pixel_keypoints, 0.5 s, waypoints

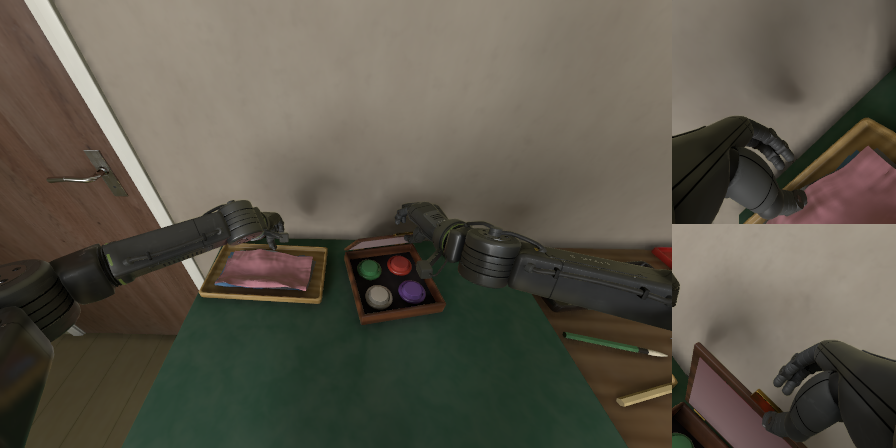R 148 10 557, -18 29 94, -28 -93 23, 26, tips 12 20 104, 20 59 105, 6 59 105, -8 34 56, -18 33 50. L -158 41 684, 1 65 76, -9 75 -65, 30, tips 13 -18 105, 20 -61 105, 5 -61 105, -8 -33 56, -18 -32 50. Base. Head 0 41. Camera 605, 0 -75 -66

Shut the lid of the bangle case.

R611573520575592515567567501t500500500i500500500m500500500r500500499l500500500 L430474500438531504442512496t500500500i500500500r500500500l501500500 B500500500
